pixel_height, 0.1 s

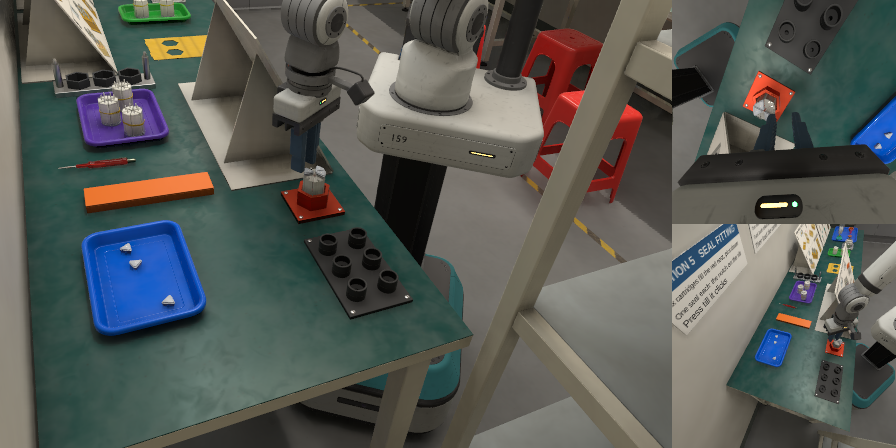R -4 473 744, 0 100 0, -51 0 -86, 21. Camera 579, 6 62 78, 100 -10 0

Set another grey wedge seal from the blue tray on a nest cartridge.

R280172106500488500500
